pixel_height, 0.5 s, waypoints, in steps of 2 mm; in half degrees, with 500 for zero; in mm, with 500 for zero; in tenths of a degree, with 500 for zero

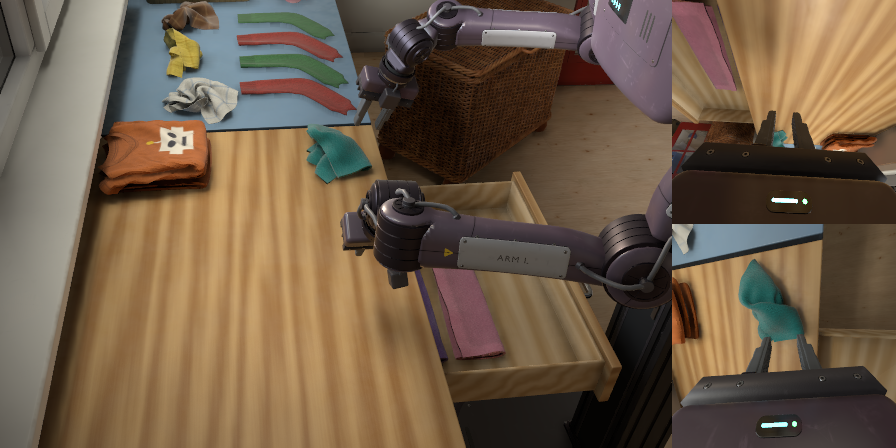R 89 832 1306, -32 93 16, 94 29 18, 36. L 75 809 894, -10 85 52, -99 -3 -14, 23. Base. Camera 1717, 2 65 76, 100 -3 0

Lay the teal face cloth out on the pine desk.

R366149407485474475510 L368247454 B500500500
